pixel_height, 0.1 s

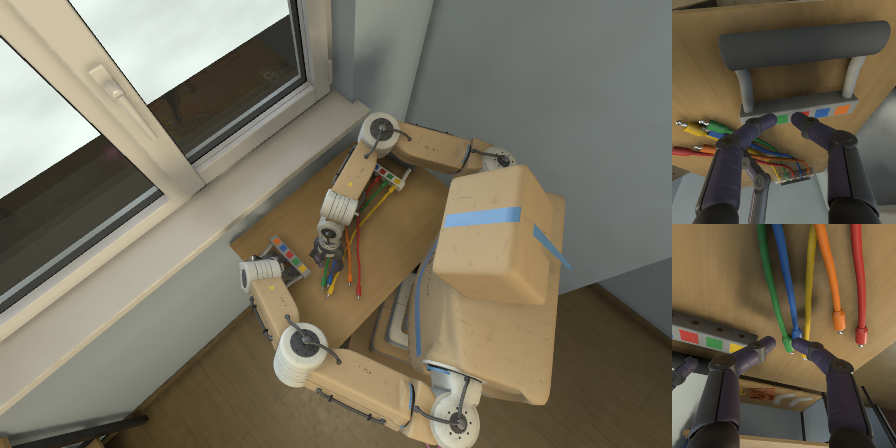R -52 1007 289, -11 97 -21, 89 1 -46, 18, tips 0 -18 146, 0 17 146. L -172 1004 295, 19 91 37, -68 -15 72, 16, tips 0 16 146, 0 -16 147. Base. Camera 1061, -2 92 40, 100 2 0

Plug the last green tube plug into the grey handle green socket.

R325266054500500500498t500500500i500499500 L287264056500500500499i500500500 B500500500
